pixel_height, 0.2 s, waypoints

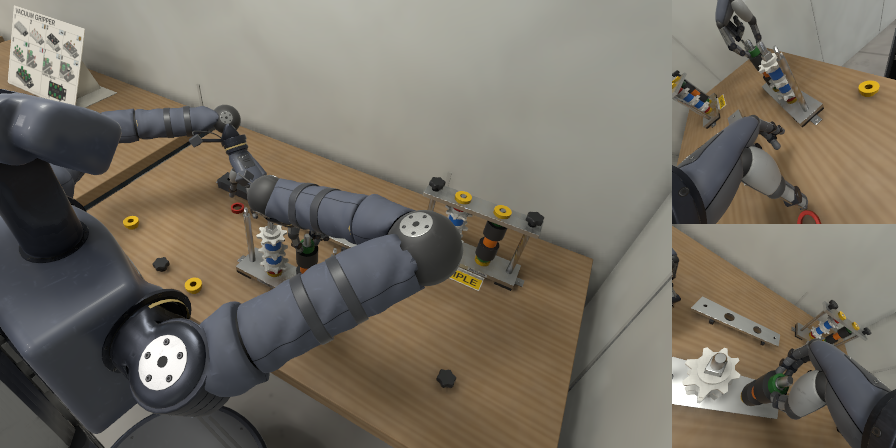R -33 671 651, -1 100 -1, 71 1 70, 25, tips 15 25 124, 24 64 125, 7 64 125, -11 43 56, -22 42 51. L -213 759 875, -11 99 -11, -72 0 70, 84, tips 15 9 124, 21 -102 125, 4 -78 123, -10 -40 66, -22 -39 60. Camera 849, 3 69 73, 100 -4 0

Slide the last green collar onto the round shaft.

R307241179499501500486t501512497i500495499m500495499r500499500l501499501 L243202091500500500512t500500500i503498499m502475502r500500500l500500499
